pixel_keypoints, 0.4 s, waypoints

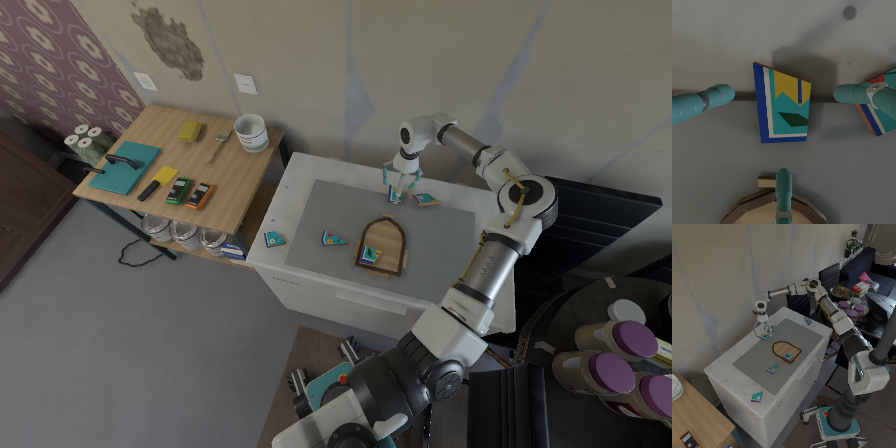R 232 -128 1059, 0 47 88, 73 61 -33, 96, tips 0 -55 200, 47 27 200, -47 27 200. Base. Camera 932, 0 -47 -88

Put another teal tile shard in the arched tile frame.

R564426524548444519568467524t500508500i493495500m507496500 B500500500
